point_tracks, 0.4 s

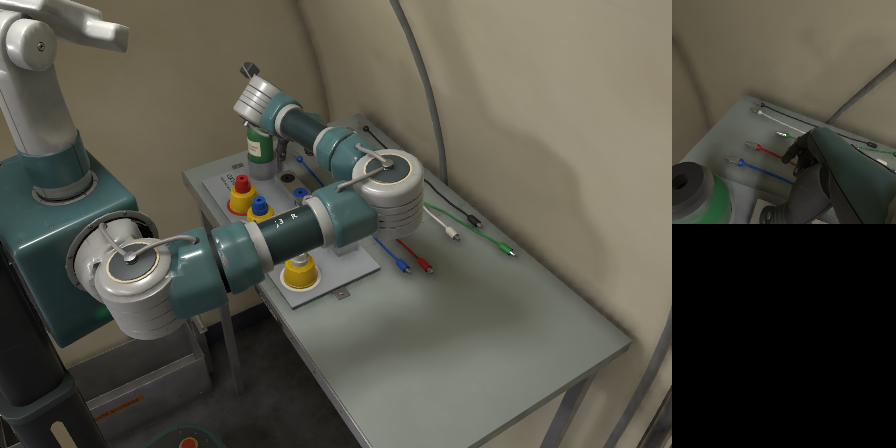R -70 -151 1213, -15 50 85, 90 -30 33, 41, tips 15 4 125, 15 77 125, 6 43 74, -10 40 66, -22 39 59. Base. Camera 794, 0 -74 -67
0: (307.3, 110.6, 1.110)
1: (287.1, 153.2, 1.203)
2: (314.3, 145.6, 1.223)
3: (0.015, 0.004, 0.125)
4: (0.015, 0.077, 0.125)
5: (0.006, 0.043, 0.074)
6: (-0.010, 0.040, 0.066)
7: (-0.022, 0.039, 0.059)
base: (0.000, 0.000, 0.000)

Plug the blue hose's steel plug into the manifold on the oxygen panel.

0: (313.7, 122.8, 1.142)
1: (289.9, 147.9, 1.245)
2: (307.5, 142.4, 1.260)
3: (0.015, 0.021, 0.124)
4: (0.015, 0.067, 0.125)
5: (0.006, 0.043, 0.075)
6: (-0.010, 0.040, 0.065)
7: (-0.021, 0.039, 0.059)
